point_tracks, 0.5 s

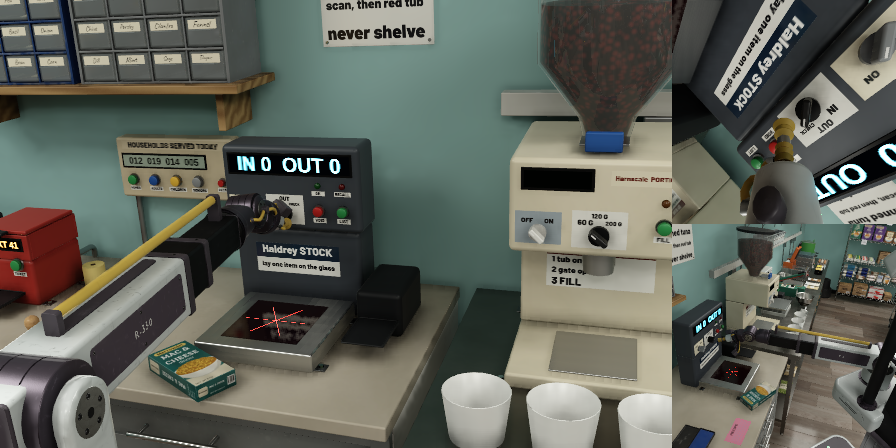R -106 -1 1641, 34 11 94, -70 -63 33, 40. Camera 1646, -6 -95 -32
0: (261.4, 215.9, 1.529)
1: (295.0, 231.6, 1.631)
2: (275.8, 213.9, 1.651)

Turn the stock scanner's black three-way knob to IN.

0: (266.8, 210.8, 1.553)
1: (299.7, 226.7, 1.655)
2: (280.7, 209.3, 1.675)
